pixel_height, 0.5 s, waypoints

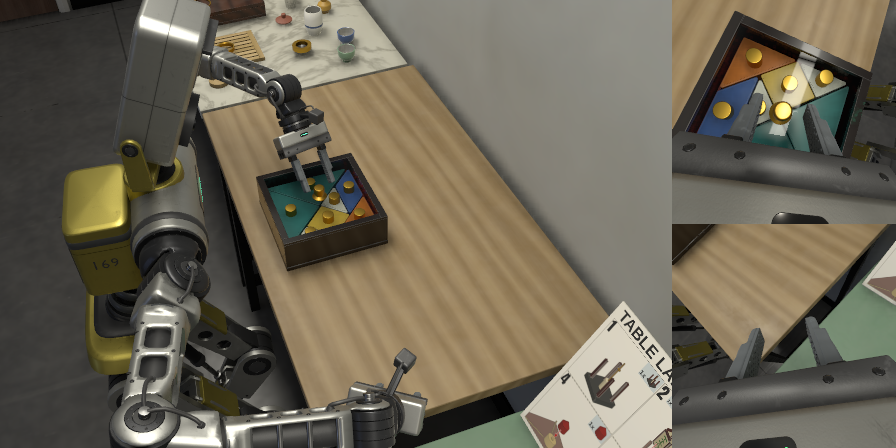R 52 1035 662, 22 71 67, 95 0 -31, 51. L -86 1069 1221, 32 77 -56, -87 0 -49, 49. Base. Camera 1192, -3 70 71, 100 4 0

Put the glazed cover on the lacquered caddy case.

R396394157 L302134189500500500503 B500500500
